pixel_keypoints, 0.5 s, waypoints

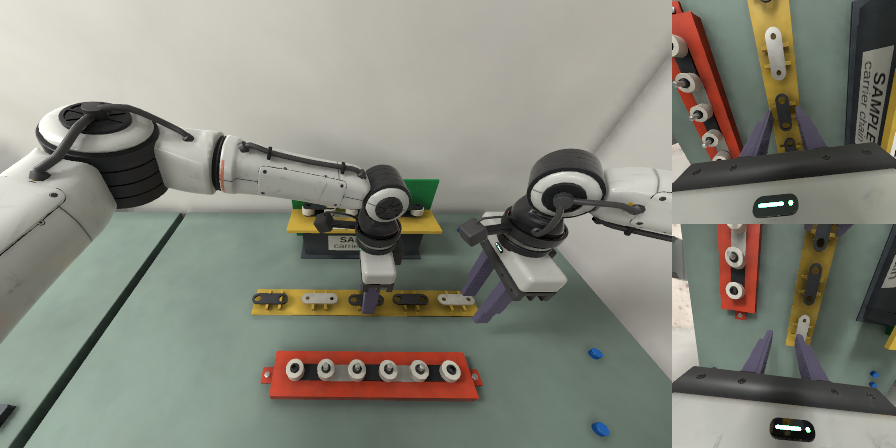R 255 144 452, 0 73 68, 0 -68 73, 42. L 64 149 510, 0 74 68, 1 -67 74, 42. Base. Camera 484, 0 -74 -68

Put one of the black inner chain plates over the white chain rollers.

R668554501 L536552501530598479530618526
